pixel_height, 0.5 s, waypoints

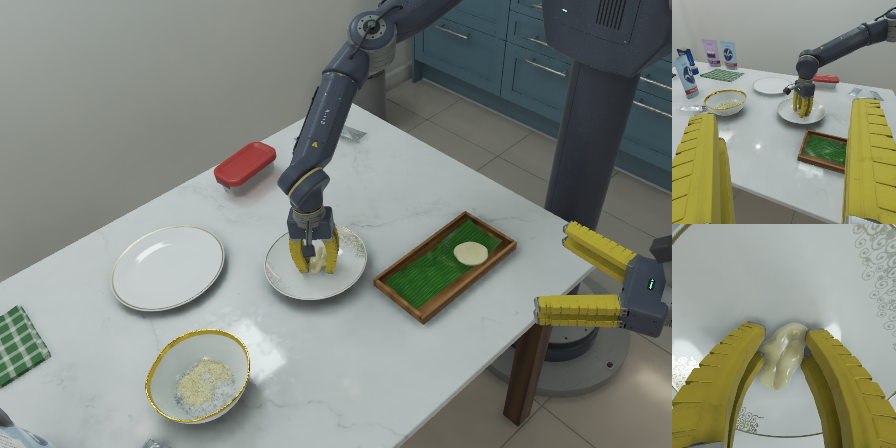R -139 972 887, 0 100 -4, -99 0 10, 37. L 241 653 558, -86 7 51, 50 -13 86, 110. Camera 986, -7 69 72, 100 10 0

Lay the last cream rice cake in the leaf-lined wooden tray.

R317265012500500500503 L548268332
